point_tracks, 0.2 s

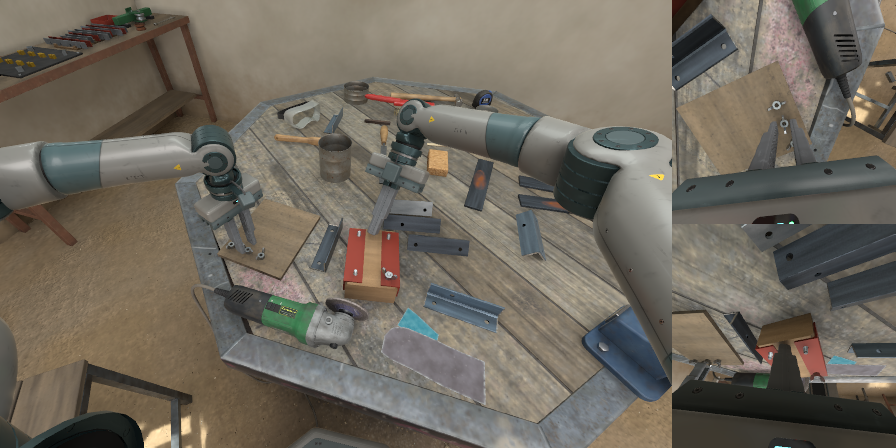R 91 12 701, -32 90 31, 81 43 -40, 0. L -217 47 710, 0 68 73, -61 58 -54, 23. Base. Head 11 47. Camera 599, 0 -68 -73
0: (392.3, 180.4, 0.665)
1: (369.5, 226.0, 0.705)
2: (376.7, 229.7, 0.697)
10: (232.1, 206.4, 0.622)
11: (237.7, 248.0, 0.699)
12: (251.5, 237.0, 0.722)
base: (0.000, 0.000, 0.000)
head: (0.199, 0.821)

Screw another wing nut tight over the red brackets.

0: (391.5, 183.7, 0.670)
1: (368.9, 228.8, 0.711)
2: (376.1, 232.4, 0.703)
10: (234.5, 212.7, 0.637)
11: (239.7, 252.8, 0.713)
12: (253.3, 242.0, 0.736)
head: (0.197, 0.821)
